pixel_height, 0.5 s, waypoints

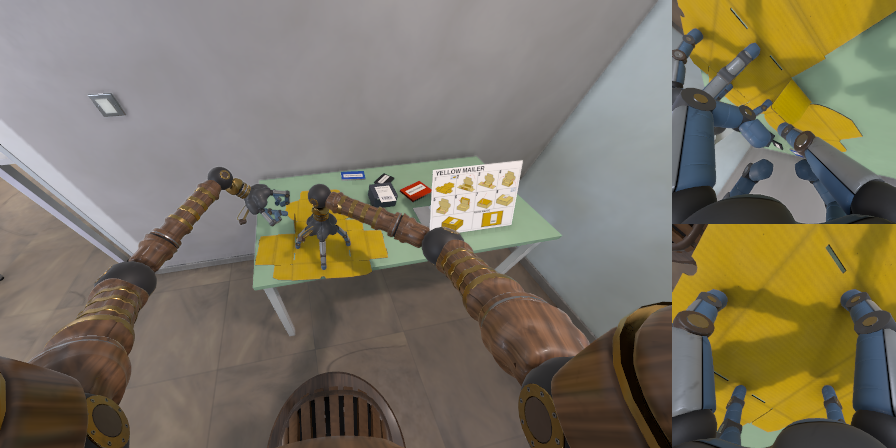R -56 799 581, 0 100 0, -6 0 100, 195, tips 0 -110 179, 110 0 179, 0 110 178, -110 0 178. L -224 703 682, 67 74 11, -73 68 -12, 14, tips 0 0 179, 34 0 132, 0 -34 132, -34 0 132. Base. Camera 816, 0 75 66, 100 0 0

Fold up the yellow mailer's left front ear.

R322246001500500499489t500510503i493500502m502493502r508500504 L270229104500500500501t500500500i500500500m500500500r500500500
